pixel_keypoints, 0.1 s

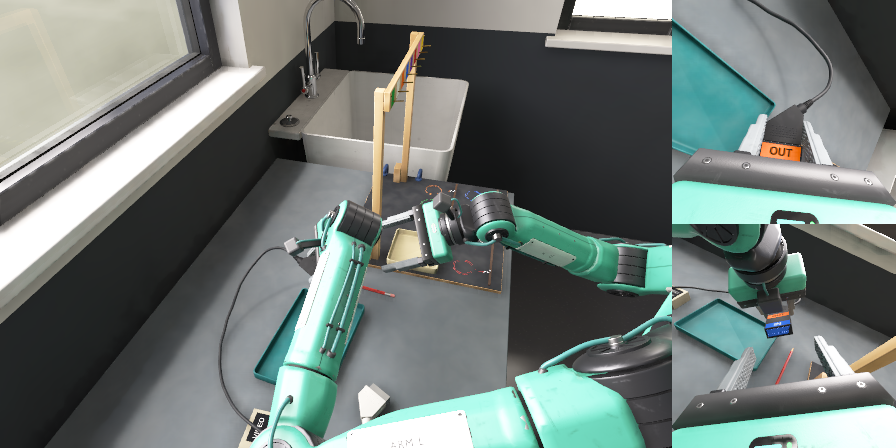R 98 45 878, -88 27 38, -11 -91 41, 80. L -45 88 917, -37 40 84, -9 -91 40, 46. Camera 1549, -4 -77 -64

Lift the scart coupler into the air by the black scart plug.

R595518498540578501533507499 L500531496477543495480582500
